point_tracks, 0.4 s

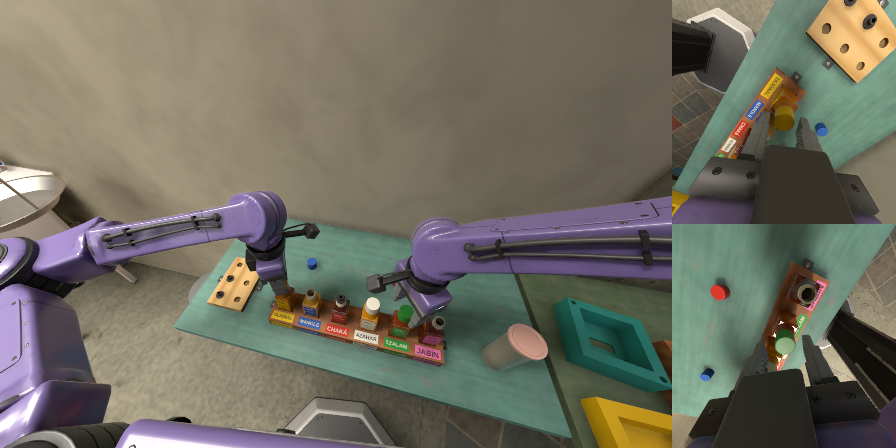R 150 177 471, 0 69 72, 36 67 -65, 51. L -128 130 516, 0 69 72, -24 -70 67, 39. Base. Head 5 46. Camera 1360, 0 -69 -72
0: (422.6, 277.8, 0.384)
1: (397.5, 292.5, 0.494)
2: (416.5, 323.4, 0.448)
10: (268.0, 247.8, 0.429)
11: (278.4, 268.8, 0.536)
12: (280.3, 291.4, 0.496)
base: (0.000, 0.000, 0.000)
head: (0.088, 0.804)

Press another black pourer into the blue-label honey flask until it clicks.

0: (424.0, 256.2, 0.400)
1: (393.2, 279.9, 0.501)
2: (423.8, 297.5, 0.473)
10: (234.4, 241.5, 0.432)
11: (247.7, 264.9, 0.537)
12: (254.9, 284.4, 0.501)
base: (0.000, 0.000, 0.001)
head: (0.090, 0.804)
